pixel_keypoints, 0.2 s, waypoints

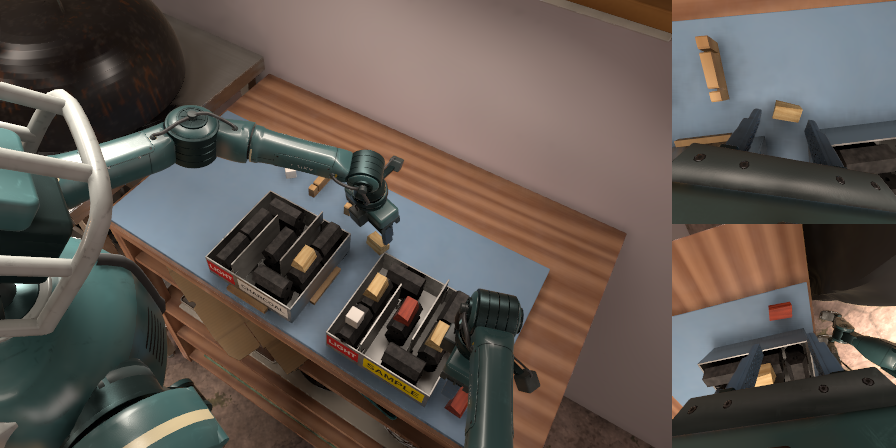R 202 247 845, -3 61 80, -55 65 -52, 62. L 84 8 1078, 15 48 86, 61 64 -47, 62. Base. Camera 944, 1 -60 -80

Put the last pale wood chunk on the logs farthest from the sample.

R644705530639717525615774530 L536466507554528506530491506 B500500500
